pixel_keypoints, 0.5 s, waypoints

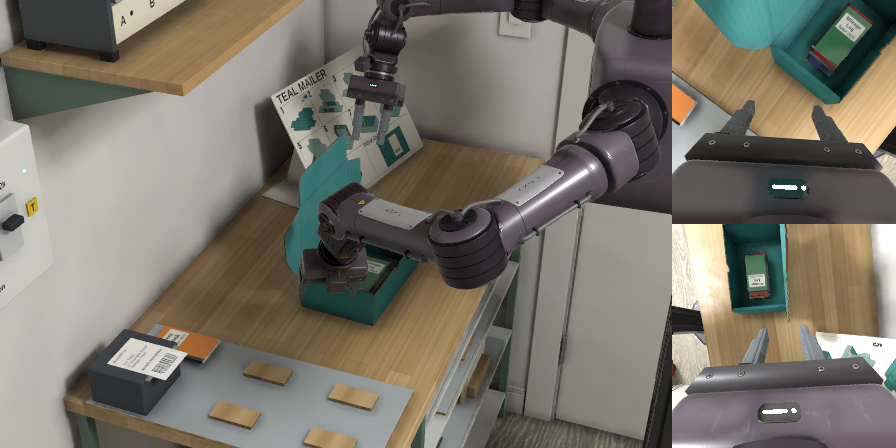R 67 -181 2127, -17 97 14, -90 -22 37, 45. L -17 121 1866, -14 51 85, 98 -3 18, 83. Base. Camera 1199, -1 -85 -53

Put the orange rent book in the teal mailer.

R541284500 L451581489445608497401639472 B500500500
